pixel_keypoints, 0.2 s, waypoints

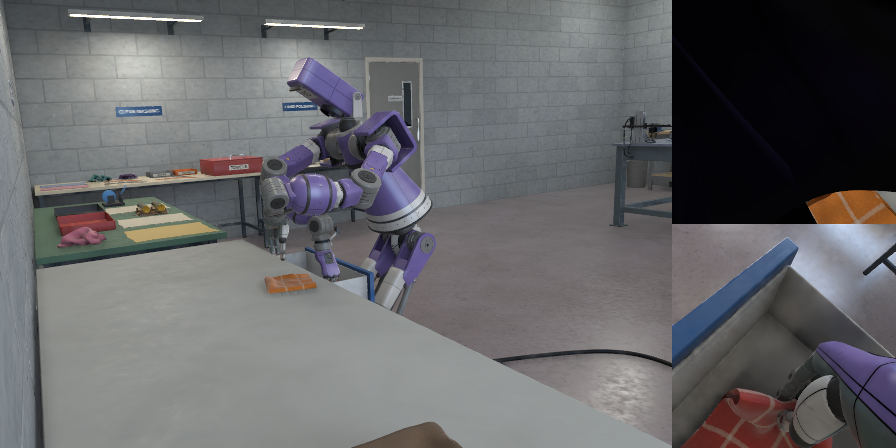R -36 217 1942, -24 78 57, 50 61 -62, 0, tips 13 49 120, 23 56 126, 4 59 126, -13 51 122. L -159 85 1619, 4 97 23, 17 22 -96, 47, tips 15 -16 124, 21 -77 126, 4 -78 125, -12 -78 122. Base. Camera 1257, -5 -98 -18

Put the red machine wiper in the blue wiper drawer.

R498554499488589499491595499t506522488i497479490m501488494r500500500 L443482500446547497445537503t500500500i500501500m500500501r500500500
